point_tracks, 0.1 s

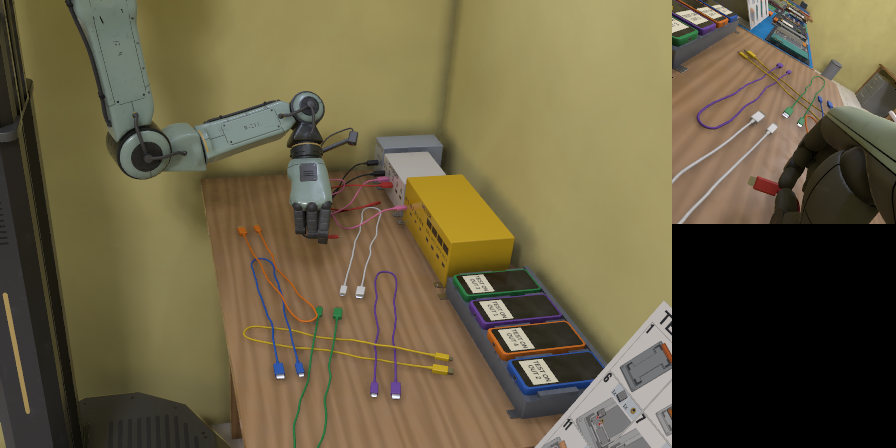R -29 33 1551, 5 90 43, 3 43 -90, 0, tips 21 46 129, 25 64 131, 8 52 83, -13 49 73. Base. Camera 830, 5 -87 -49
0: (316.7, 184.0, 1.500)
1: (320.3, 237.0, 1.560)
2: (320.4, 241.4, 1.542)
3: (0.021, 0.046, 0.129)
4: (0.025, 0.064, 0.131)
5: (0.008, 0.052, 0.083)
6: (-0.013, 0.049, 0.073)
base: (0.000, 0.000, 0.000)

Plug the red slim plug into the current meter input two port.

0: (318.6, 178.5, 1.496)
1: (322.8, 230.8, 1.560)
2: (323.1, 235.4, 1.542)
3: (0.023, 0.050, 0.127)
4: (0.025, 0.061, 0.129)
5: (0.008, 0.053, 0.083)
base: (0.000, 0.000, -0.001)
